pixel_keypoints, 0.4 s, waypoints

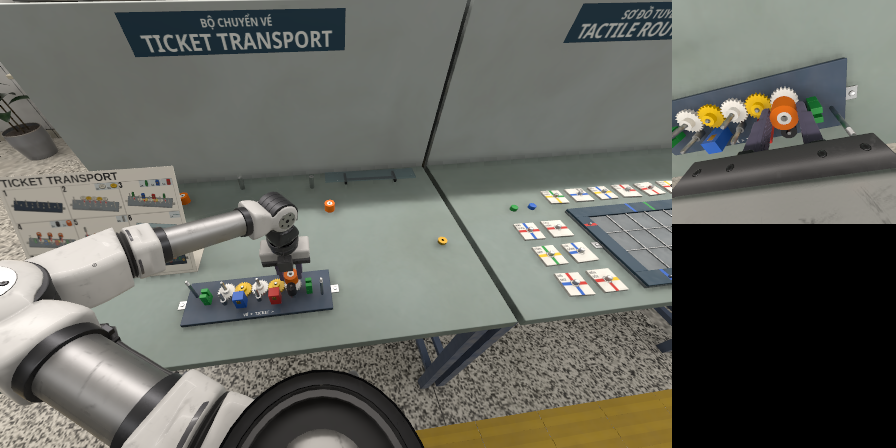R -118 131 686, 0 69 72, 99 -9 8, 34. Base. Camera 1471, 0 -69 -72

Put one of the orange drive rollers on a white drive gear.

R449534513451577513458576509 B500500500
